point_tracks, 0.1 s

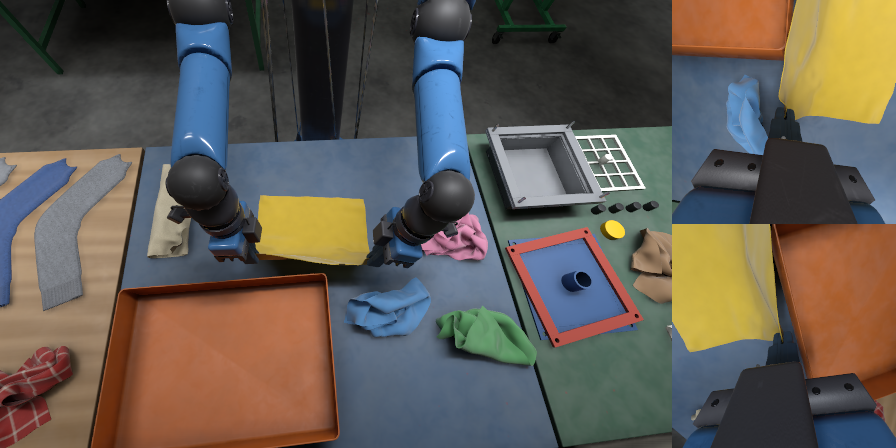R -171 65 602, 8 54 84, 0 84 -54, 2. L 80 72 615, -36 50 79, 0 -84 54, 2. Base. Camera 704, 6 -39 -92
0: (226.3, 222.7, 0.501)
1: (250.3, 250.4, 0.608)
2: (248.7, 260.3, 0.596)
10: (406.5, 229.9, 0.521)
11: (373.8, 253.4, 0.621)
12: (374.6, 263.2, 0.609)
base: (0.000, 0.000, 0.000)

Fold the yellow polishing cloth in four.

0: (226.3, 225.0, 0.502)
1: (250.2, 252.8, 0.608)
2: (248.7, 261.8, 0.597)
10: (406.7, 232.5, 0.522)
11: (374.1, 255.9, 0.621)
12: (374.8, 264.9, 0.610)
